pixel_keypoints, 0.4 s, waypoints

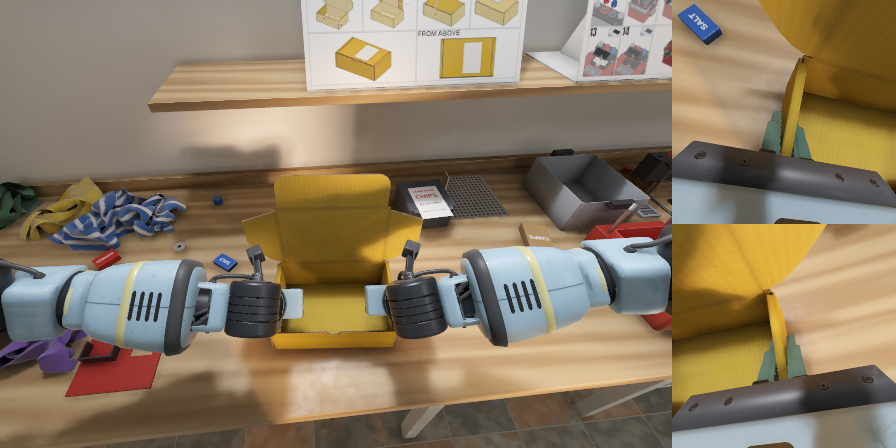R 105 144 611, -1 16 99, 100 -3 2, 9. L -114 157 613, -1 21 98, 100 -2 1, 10. Base. Head 0 46. Camera 571, 0 -70 -71

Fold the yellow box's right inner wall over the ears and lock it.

R561619531542611525554610525 L432630528450619524438619524 B500500500
